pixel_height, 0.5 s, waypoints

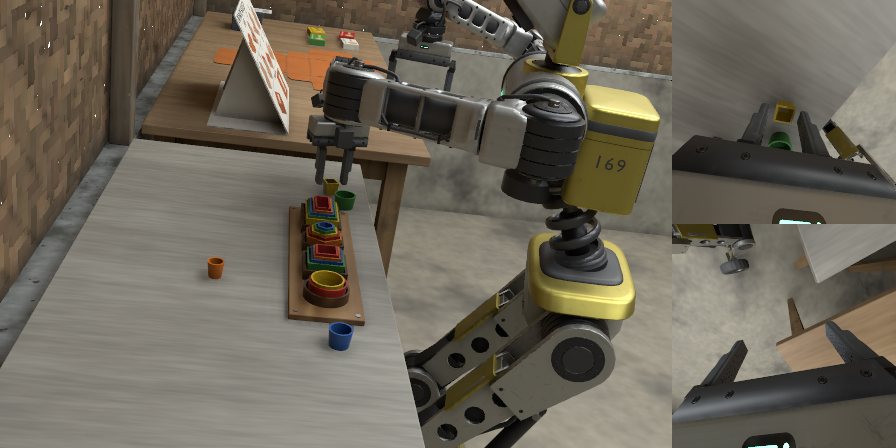R 234 410 1684, 0 100 0, -98 0 22, 110. L 68 547 1467, 0 100 0, 95 0 31, 40. Base. Camera 581, 6 40 91, 99 -14 0

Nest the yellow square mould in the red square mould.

L330177034500499500476
